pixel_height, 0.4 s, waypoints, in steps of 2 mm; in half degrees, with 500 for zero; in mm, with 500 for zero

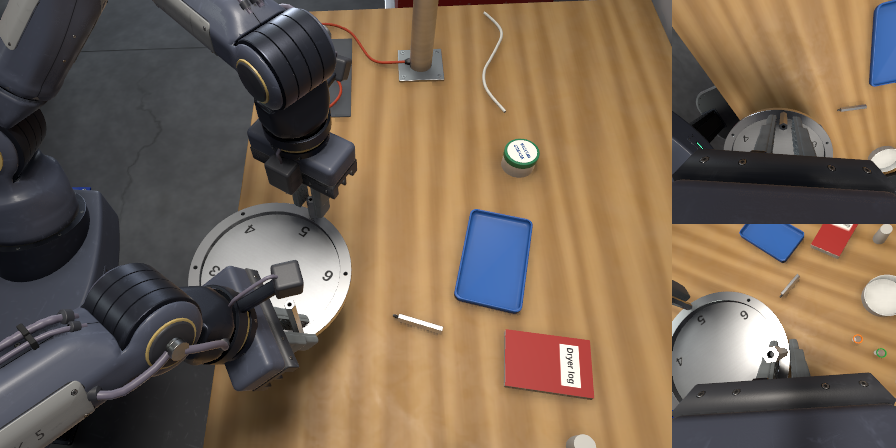R -78 574 216, 43 86 26, 42 6 -90, 14. L -68 548 375, -1 100 1, 83 1 -55, 21. Camera 1547, -6 85 53, 100 7 0

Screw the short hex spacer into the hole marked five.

R299330488503500501486 L310200499501392500500
